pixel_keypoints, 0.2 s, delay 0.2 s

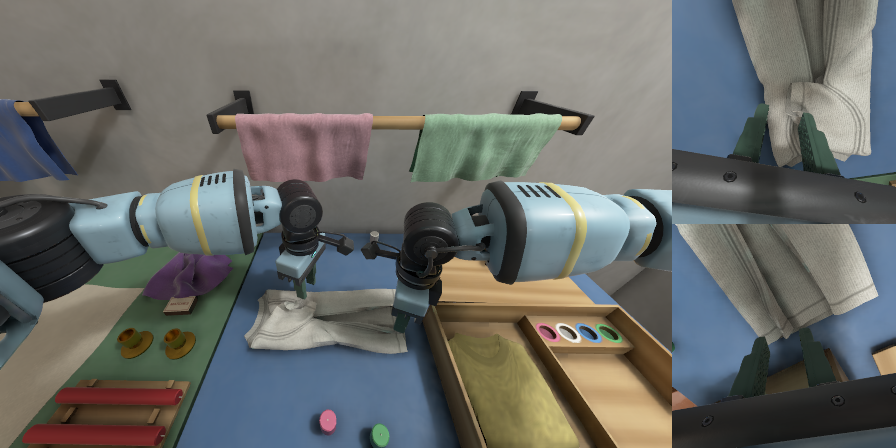R 129 183 442, -2 82 58, 35 -54 77, 31. L -66 138 497, -1 81 59, -39 54 -75, 32. Base. Head 0 38. Camera 481, 0 -79 -61

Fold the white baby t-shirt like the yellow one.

R578580474562658485567620491 L467530488466604494479574500 B500500500 E500500
